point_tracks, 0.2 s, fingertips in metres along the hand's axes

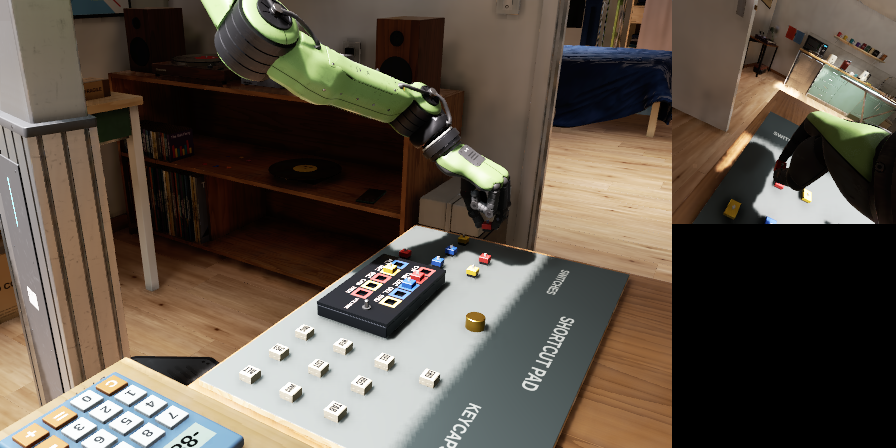R 252 -5 998, 18 88 43, 82 11 -56, 4, tips 14 33 124, 16 59 125, 7 44 67, -10 40 59. Base. Camera 445, 0 -93 -37
0: (481.9, 152.2, 0.946)
1: (480.2, 219.2, 1.005)
2: (493.9, 220.7, 0.991)
3 thumb: (0.014, 0.033, 0.124)
4 index: (0.016, 0.059, 0.125)
5 middle: (0.007, 0.044, 0.067)
6 ring: (-0.010, 0.040, 0.059)
base: (0.000, 0.000, 0.000)

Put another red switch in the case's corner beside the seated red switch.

0: (461.0, 157.2, 0.916)
1: (461.7, 226.1, 0.973)
2: (473.5, 227.5, 0.962)
3 thumb: (0.015, 0.041, 0.122)
4 index: (0.016, 0.052, 0.123)
5 middle: (0.007, 0.044, 0.065)
6 ring: (-0.010, 0.041, 0.058)
